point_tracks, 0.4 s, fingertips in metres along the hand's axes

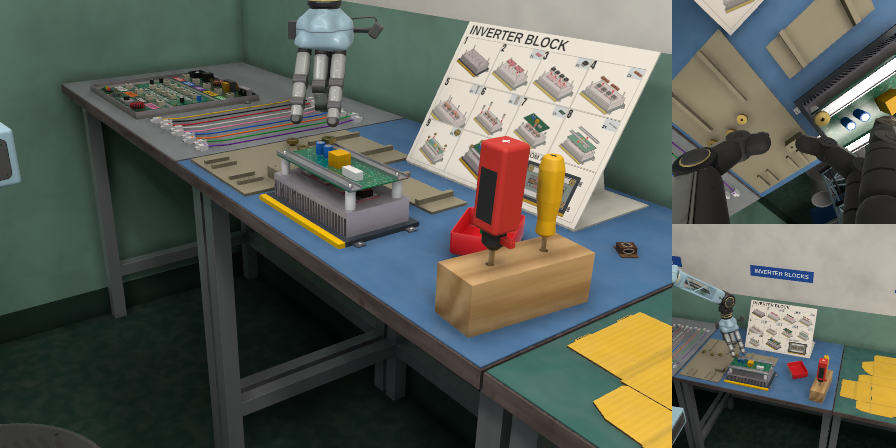R -19 -215 1322, 0 92 39, -14 39 -91, 29, tips 0 -28 158, 30 119 162, 0 24 160, -30 124 157. Base. Camera 457, 0 -92 -40
0: (324.1, 38.5, 1.275)
1: (326.8, 102.3, 1.344)
2: (322.7, 108.8, 1.299)
3 thumb: (0.000, -0.028, 0.158)
4 index: (0.030, 0.119, 0.162)
5 middle: (0.000, 0.024, 0.160)
6 ring: (-0.030, 0.124, 0.157)
base: (0.000, 0.000, 0.000)

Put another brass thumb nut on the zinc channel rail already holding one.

0: (322.0, 35.9, 1.302)
1: (317.7, 99.0, 1.368)
2: (328.1, 104.1, 1.332)
3 thumb: (0.000, -0.026, 0.157)
4 index: (0.030, 0.124, 0.157)
5 middle: (0.000, 0.022, 0.159)
6 ring: (-0.030, 0.124, 0.158)
